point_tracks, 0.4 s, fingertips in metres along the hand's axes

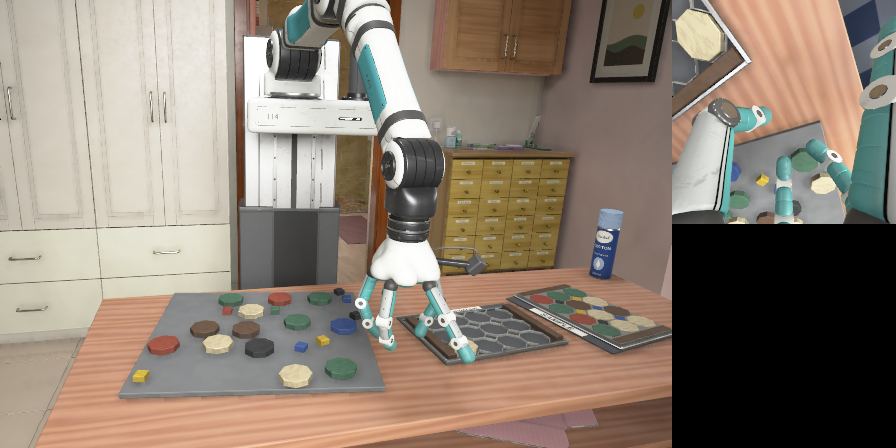R 97 162 740, -4 97 26, -92 7 -38, 51, tips 0 -34 147, 113 -37 129, 20 27 146, -19 27 147, -112 -37 129. Base. Camera 412, 4 -97 -26
0: (405.0, 255.1, 0.710)
1: (419.4, 327.4, 0.754)
2: (378.3, 334.4, 0.727)
3 thumb: (0.000, -0.034, 0.147)
4 index: (0.113, -0.037, 0.129)
5 middle: (0.020, 0.027, 0.146)
6 ring: (-0.019, 0.027, 0.147)
7 little: (-0.112, -0.037, 0.129)
base: (0.000, 0.000, 0.000)

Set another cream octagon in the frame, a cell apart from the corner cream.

0: (343.9, 259.0, 0.687)
1: (362.9, 332.4, 0.733)
2: (317.3, 341.5, 0.702)
3 thumb: (0.000, -0.035, 0.147)
5 middle: (0.021, 0.028, 0.146)
6 ring: (-0.021, 0.028, 0.147)
7 little: (-0.113, -0.037, 0.129)
